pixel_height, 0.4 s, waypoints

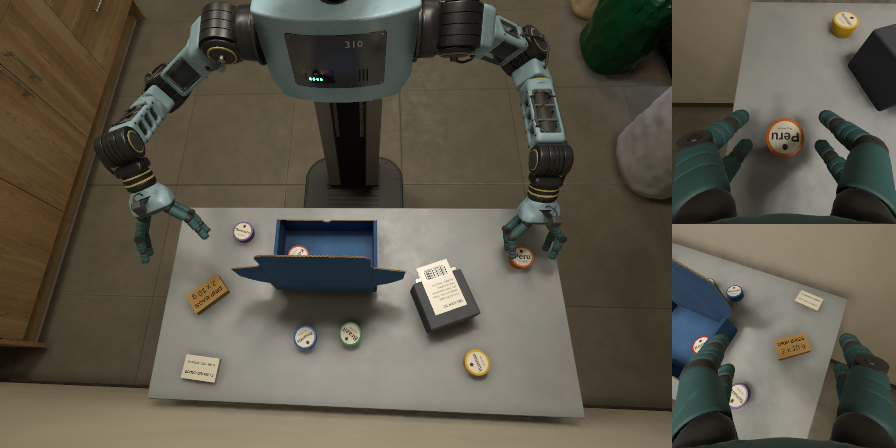R -407 761 269, 27 71 -65, -92 0 -38, 112, tips 19 -66 131, 19 66 131, -19 66 131, -19 -66 131. L 395 898 277, -2 75 -67, -100 0 4, 72, tips 19 44 131, 19 -44 131, -19 -44 131, -19 44 131. Base. Camera 966, -7 93 37, 100 7 0

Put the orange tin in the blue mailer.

R175241205t500500500i500500500m500500500r500500500 L524259030500500500501t500500500i500499500m500500500r500500500
